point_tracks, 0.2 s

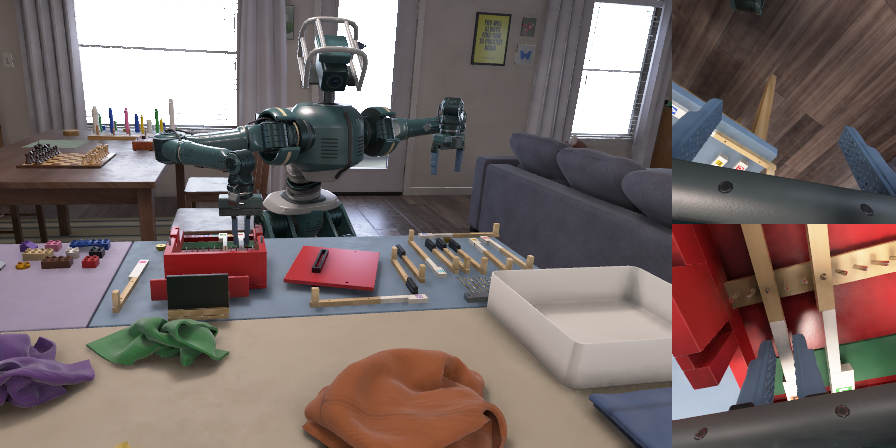R -253 42 1362, -4 95 30, -98 2 -21, 18. L 375 -186 1741, -3 96 29, 80 -15 59, 110. Base. Camera 507, 4 -95 -30
0: (239.7, 195.1, 1.326)
1: (247.4, 238.5, 1.366)
2: (233.1, 238.9, 1.359)
10: (448.5, 133.1, 1.707)
11: (457.5, 167.0, 1.780)
12: (431.9, 170.2, 1.703)
base: (0.000, 0.000, 0.000)

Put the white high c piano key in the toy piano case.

0: (238.4, 186.3, 1.317)
1: (246.3, 230.2, 1.357)
2: (231.9, 230.5, 1.349)
